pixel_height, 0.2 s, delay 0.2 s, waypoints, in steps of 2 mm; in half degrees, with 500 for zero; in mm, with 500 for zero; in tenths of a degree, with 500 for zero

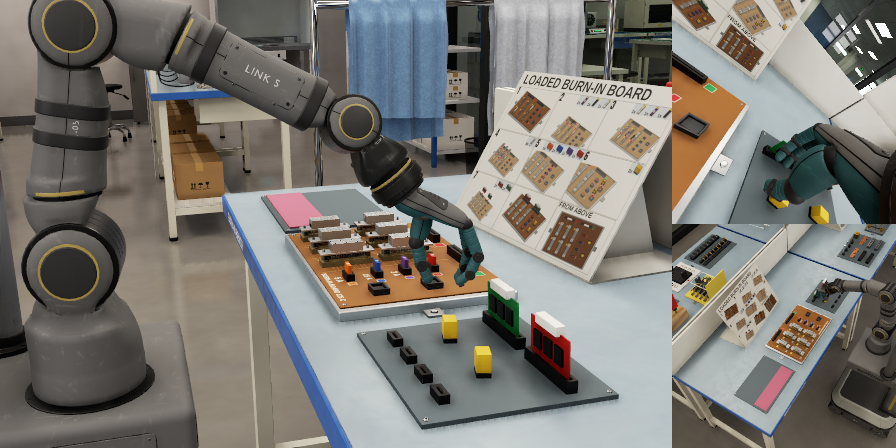R 122 313 903, 2 100 1, 100 -2 -7, 25, tips 12 20 104, 18 58 106, 3 59 106. Base. Camera 1185, -1 26 96, 100 3 0

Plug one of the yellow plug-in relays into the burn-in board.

R449299428499504502500t500500500i500501500m500501500 B500500500
